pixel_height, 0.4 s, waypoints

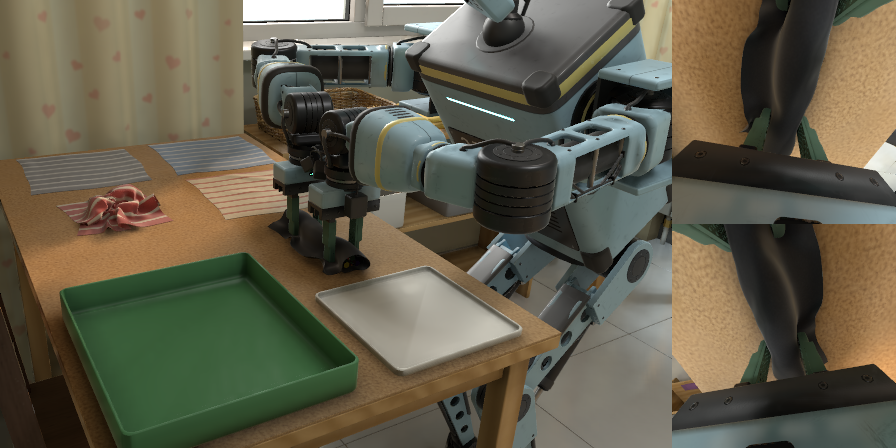R -31 489 1115, 1 100 -2, -85 0 -52, 38. L 33 489 1014, 0 100 -1, 85 0 52, 37. Base. Camera 506, 2 40 92, 100 -5 0

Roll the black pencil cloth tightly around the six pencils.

R306224017500500500501 L342250017500500500497
